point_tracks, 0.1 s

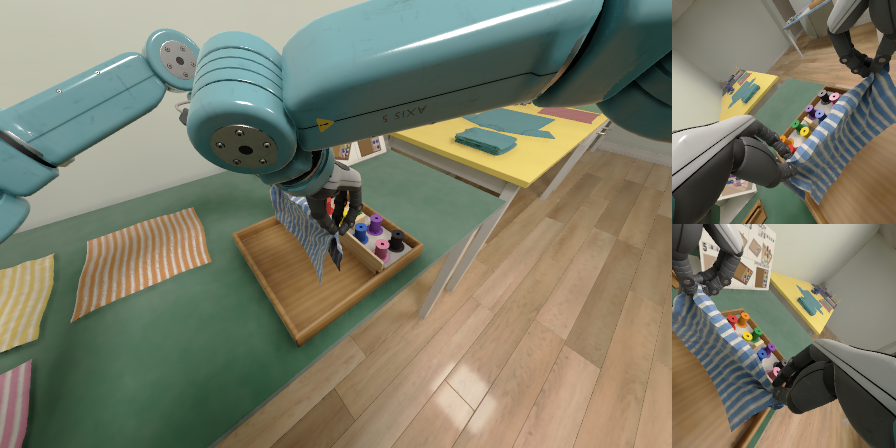R -3 5 353, 0 74 67, 67 -50 55, 0, tips 15 44 122, 22 55 125, 4 53 123. L -123 -99 465, 0 74 67, -88 32 -35, 0, tips 17 -42 124, 22 -55 124, 3 -47 117. Base. Head 0 42. Camera 1198, 0 -74 -67
0: (332.2, 154.3, 0.273)
1: (328.8, 229.6, 0.348)
2: (337.4, 223.1, 0.359)
3: (0.015, 0.044, 0.122)
4: (0.022, 0.055, 0.125)
5: (0.004, 0.053, 0.123)
10: (263.5, 113.6, 0.385)
11: (271.1, 176.6, 0.462)
12: (280.5, 174.2, 0.469)
13: (0.017, -0.042, 0.124)
14: (0.022, -0.055, 0.124)
15: (0.003, -0.047, 0.117)
base: (0.000, 0.000, 0.000)
head: (0.000, 0.732)

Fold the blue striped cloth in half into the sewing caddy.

0: (332.3, 154.3, 0.273)
1: (329.0, 229.7, 0.348)
2: (337.5, 223.2, 0.359)
3: (0.017, 0.058, 0.116)
4: (0.020, 0.043, 0.120)
5: (0.004, 0.051, 0.122)
10: (263.4, 113.5, 0.385)
11: (271.0, 176.5, 0.462)
12: (280.4, 174.2, 0.469)
13: (0.018, -0.055, 0.119)
14: (0.020, -0.045, 0.120)
15: (0.004, -0.043, 0.114)
